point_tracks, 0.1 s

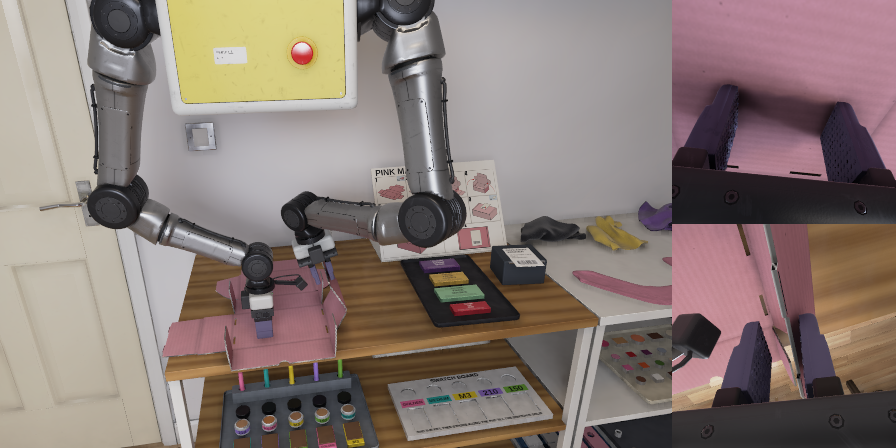R -30 123 1164, 27 88 39, 95 -31 4, 24. L -176 248 1185, 4 93 37, 16 36 -92, 63. Base. Camera 677, -3 -93 -37
0: (308.0, 230.5, 1.117)
1: (313.9, 276.6, 1.163)
2: (331.3, 270.7, 1.165)
10: (258.9, 280.4, 1.140)
11: (263.9, 333.0, 1.146)
12: (263.2, 314.3, 1.223)
base: (0.000, 0.000, 0.000)

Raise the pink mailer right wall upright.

0: (323.8, 219.3, 1.114)
1: (322.2, 266.7, 1.157)
2: (340.1, 263.1, 1.162)
10: (258.7, 282.9, 1.143)
11: (263.7, 335.3, 1.150)
12: (262.9, 316.5, 1.226)
